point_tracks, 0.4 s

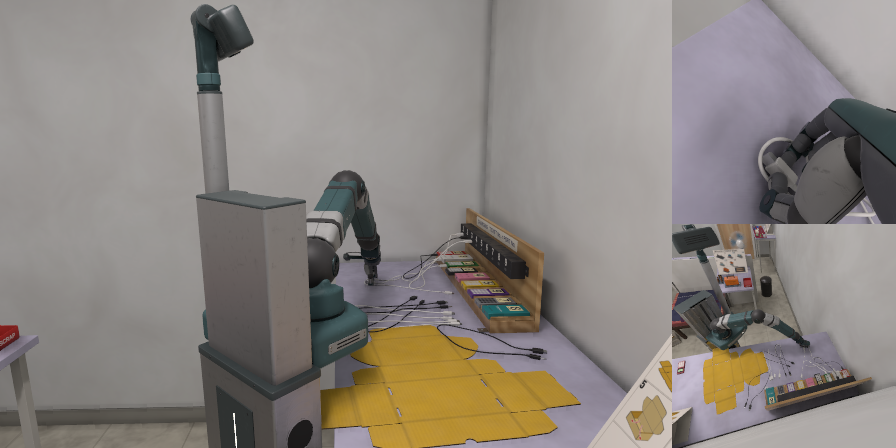R 138 232 1747, 9 98 20, 19 -21 96, 0, tips 19 34 107, 19 54 109, 7 45 62. Base. Camera 580, -3 -98 -20
0: (369.0, 253.6, 1.723)
1: (371.0, 285.0, 1.737)
2: (371.6, 283.2, 1.757)
3: (0.019, 0.034, 0.107)
4: (0.019, 0.054, 0.109)
5: (0.007, 0.045, 0.062)
base: (0.000, 0.000, 0.000)

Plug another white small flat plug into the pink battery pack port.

0: (361.9, 256.1, 1.720)
1: (372.6, 285.3, 1.739)
2: (371.5, 283.6, 1.758)
3: (0.019, 0.047, 0.100)
4: (0.022, 0.041, 0.100)
